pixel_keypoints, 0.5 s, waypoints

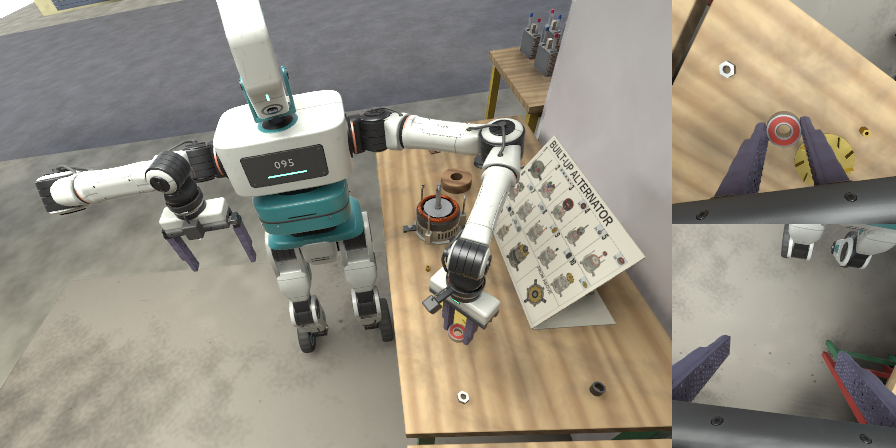R -262 84 840, 16 69 71, 98 -16 -7, 128. L 275 240 813, 17 69 70, -65 -46 61, 40. Base. Camera 887, -16 -69 -71

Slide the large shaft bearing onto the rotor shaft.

R365499500 L548519535548566517555574548 B500500500
